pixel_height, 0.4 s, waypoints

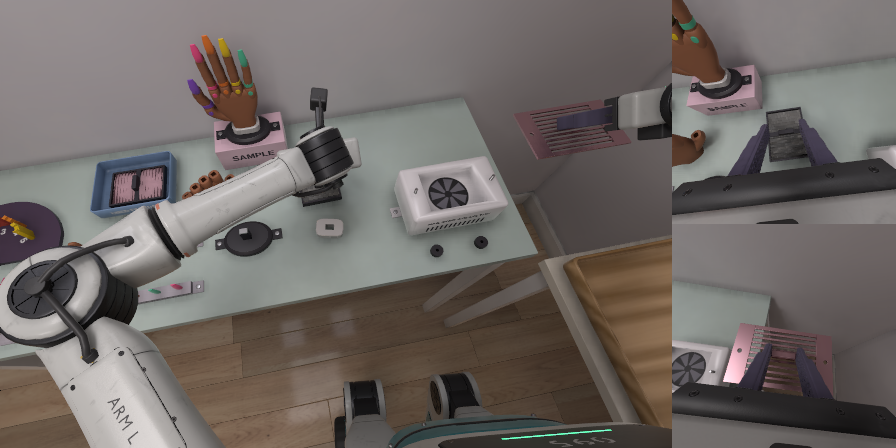R 444 470 425, -11 82 56, 98 0 19, 43. L -51 549 394, -12 82 56, 98 0 21, 54. Camera 642, -1 91 42, 100 2 0

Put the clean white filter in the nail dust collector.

R577120172500500500490 L316173031500499500500
